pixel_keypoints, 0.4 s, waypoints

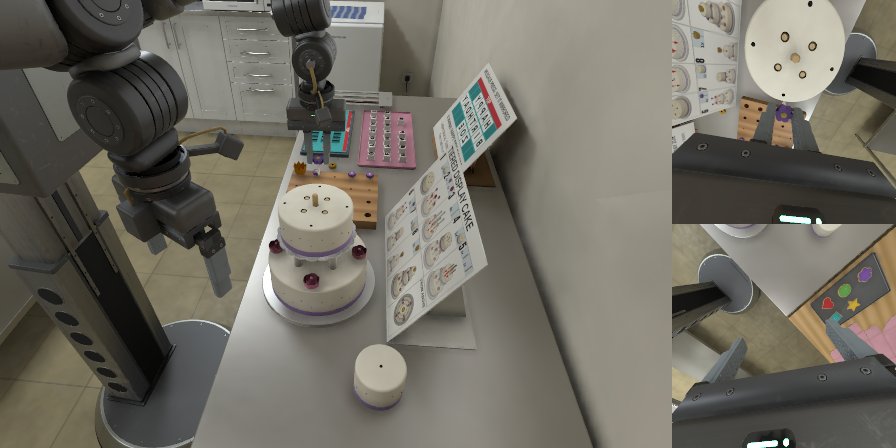R -182 48 498, 0 75 66, 82 38 -43, 110. L -37 -140 850, 0 75 66, -100 -4 4, 23. Base. Camera 1579, 0 -75 -66

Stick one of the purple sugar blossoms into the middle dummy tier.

R324438499319525500389592500 L471344383464431394484431394 B500500500
